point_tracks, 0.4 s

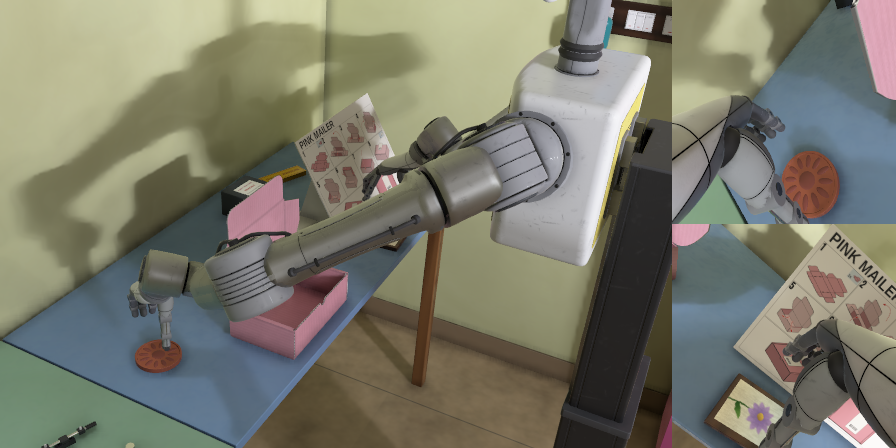R 138 -60 1955, -6 86 51, -93 -23 28, 104, tips 9 -10 133, 25 113 135, 7 113 135, -11 113 132. L -363 208 1531, -4 85 52, 53 46 -71, 104, tips 9 10 133, 25 -112 135, 6 -112 135, -11 -113 131. Base. Camera 1051, 3 -86 -51
0: (392.4, 158.6, 1.893)
1: (410.7, 205.4, 1.937)
2: (365.6, 194.7, 1.972)
3: (0.009, -0.010, 0.133)
4: (0.025, 0.113, 0.135)
5: (0.007, 0.113, 0.135)
6: (-0.011, 0.113, 0.132)
10: (152.7, 277.0, 1.468)
11: (168.9, 342.2, 1.487)
12: (146.9, 308.3, 1.575)
13: (0.009, 0.010, 0.133)
14: (0.025, -0.112, 0.135)
15: (0.006, -0.112, 0.135)
16: (-0.011, -0.113, 0.131)
base: (0.000, 0.000, 0.000)

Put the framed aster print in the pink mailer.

0: (393.9, 169.2, 1.919)
1: (411.5, 215.6, 1.961)
2: (368.0, 204.0, 2.001)
3: (0.008, -0.010, 0.133)
4: (0.025, 0.112, 0.135)
5: (0.006, 0.113, 0.135)
6: (-0.011, 0.112, 0.132)
10: (152.6, 277.1, 1.469)
11: (168.6, 342.3, 1.488)
12: (146.7, 308.4, 1.576)
14: (0.025, -0.113, 0.134)
15: (0.006, -0.113, 0.135)
